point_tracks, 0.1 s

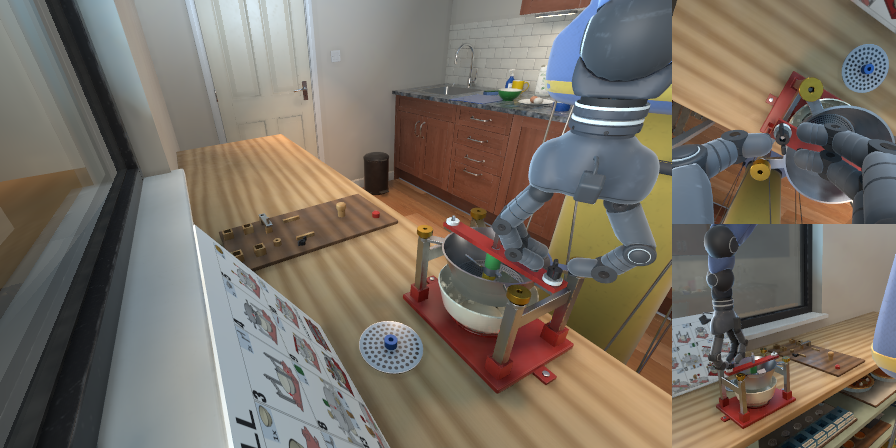R 287 57 420, 6 87 49, -78 -26 56, 23, tips 0 -24 158, 15 22 160, -15 22 160. Base. Camera 455, -6 -87 -49
0: (583.1, 180.9, 0.361)
1: (573.5, 271.8, 0.408)
2: (535.0, 260.6, 0.432)
3: (0.000, -0.024, 0.158)
4: (0.015, 0.022, 0.160)
5: (-0.015, 0.022, 0.160)
base: (0.000, 0.000, 0.000)

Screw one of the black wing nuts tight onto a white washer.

0: (580.9, 188.0, 0.364)
1: (567.9, 275.2, 0.415)
2: (536.8, 267.7, 0.432)
3: (0.000, -0.020, 0.158)
4: (0.015, 0.017, 0.160)
5: (-0.015, 0.019, 0.160)
